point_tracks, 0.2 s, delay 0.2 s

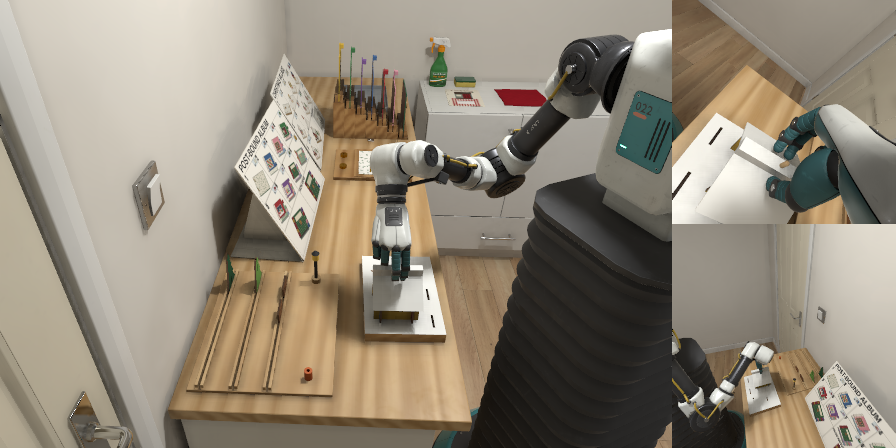R 130 93 1042, 2 83 56, -3 56 -83, 27, tips 15 25 124, 23 68 126, 6 67 125, -10 41 61, -22 40 55. Base. Camera 810, 0 -82 -57
0: (399.8, 219.6, 0.975)
1: (396.2, 260.3, 1.062)
2: (397.9, 274.7, 1.023)
3: (0.015, 0.025, 0.124)
4: (0.023, 0.068, 0.126)
5: (0.006, 0.067, 0.125)
6: (-0.010, 0.041, 0.061)
7: (-0.022, 0.040, 0.055)
base: (0.000, 0.000, 0.000)

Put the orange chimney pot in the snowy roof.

0: (393.4, 210.1, 0.945)
1: (390.4, 253.1, 1.031)
2: (391.2, 267.2, 0.993)
3: (0.015, 0.026, 0.124)
4: (0.023, 0.067, 0.126)
5: (0.006, 0.068, 0.125)
6: (-0.010, 0.040, 0.066)
7: (-0.022, 0.040, 0.057)
